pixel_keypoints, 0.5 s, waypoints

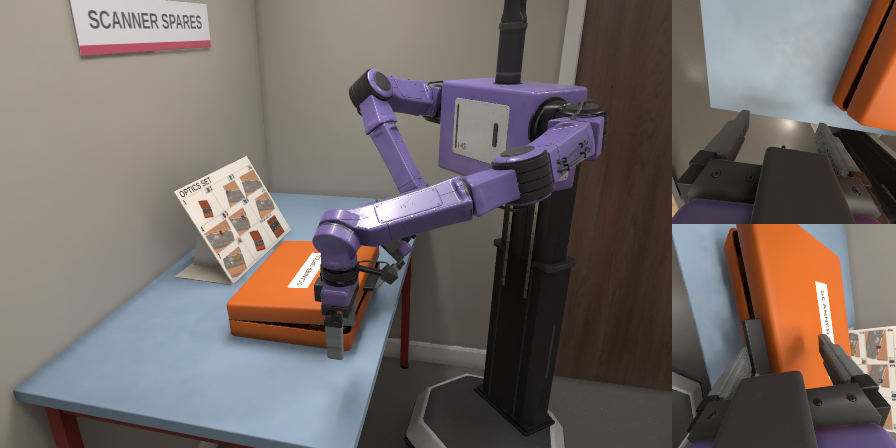R 67 111 1218, -70 71 10, -71 -70 -7, 94. L 11 210 930, 3 92 40, 24 -40 89, 94. Base. Camera 1453, -2 -93 -36

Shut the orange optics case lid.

R560526507541599507511555507 L503582500 B500500500
